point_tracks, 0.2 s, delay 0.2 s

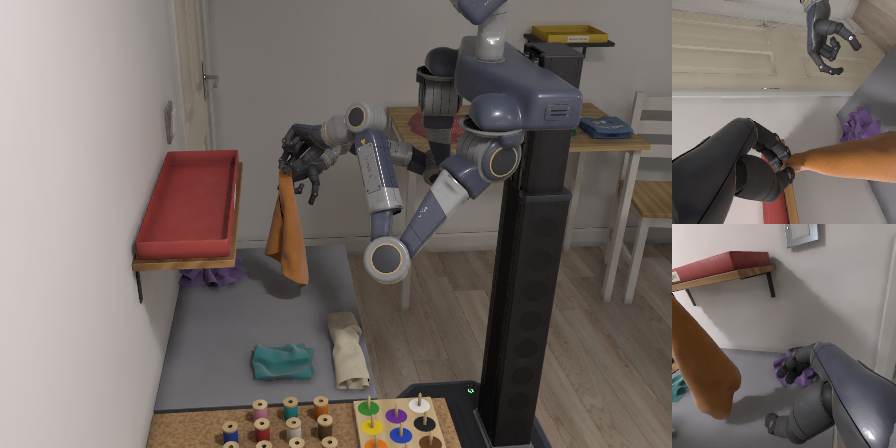R -96 -67 1867, -2 91 -41, -98 -11 -19, 45, tips 15 17 124, 24 77 126, 7 77 125, -10 40 66, -21 39 60. L -112 -126 1596, -71 69 14, 33 50 -80, 0, tips 16 -44 122, 22 -57 125, 6 -52 123, -10 -43 56, -22 -41 51. Base. Camera 942, 0 -90 -44
0: (300.7, 158.3, 1.917)
1: (311.0, 199.0, 1.874)
2: (286.9, 196.2, 1.861)
3: (0.015, 0.017, 0.124)
4: (0.024, 0.077, 0.126)
5: (0.007, 0.077, 0.125)
6: (-0.010, 0.040, 0.066)
7: (-0.021, 0.039, 0.060)
10: (322.9, 130.1, 1.579)
11: (286.7, 169.4, 1.588)
12: (284.3, 165.5, 1.604)
13: (0.016, -0.044, 0.122)
14: (0.022, -0.057, 0.125)
15: (0.006, -0.052, 0.123)
16: (-0.010, -0.043, 0.056)
17: (-0.022, -0.041, 0.051)
base: (0.000, 0.000, 0.000)

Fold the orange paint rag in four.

0: (300.7, 158.3, 1.917)
1: (311.1, 199.0, 1.874)
2: (286.8, 196.2, 1.861)
6: (-0.010, 0.041, 0.066)
7: (-0.021, 0.039, 0.059)
10: (326.0, 135.8, 1.572)
11: (284.1, 169.1, 1.584)
12: (283.4, 165.6, 1.602)
13: (0.018, -0.065, 0.112)
14: (0.021, -0.045, 0.120)
15: (0.005, -0.044, 0.119)
17: (-0.021, -0.041, 0.051)
